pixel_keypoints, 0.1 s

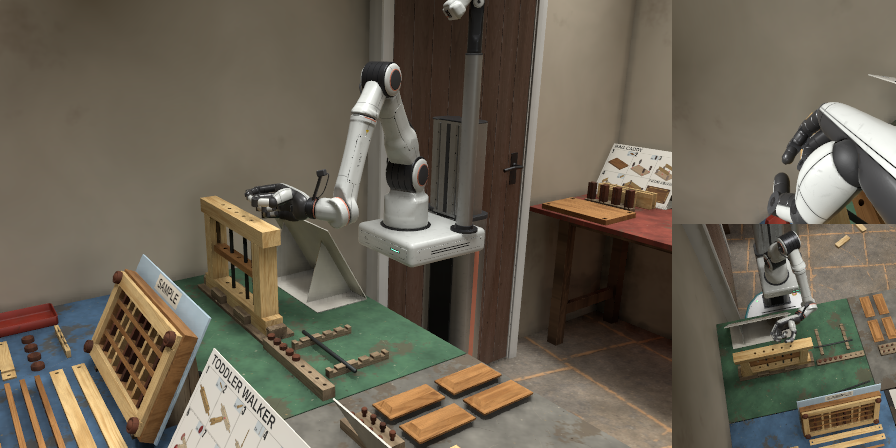R -268 -78 1837, -96 7 -26, -27 -30 91, 5, tips 24 47 155, 25 86 156, 9 61 101, -14 57 88, -30 55 80. Base. Camera 1595, 0 -96 -29

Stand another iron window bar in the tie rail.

R454447489416458489415456484t500501500i500500500m500500503r500500504l500501503 B500500500
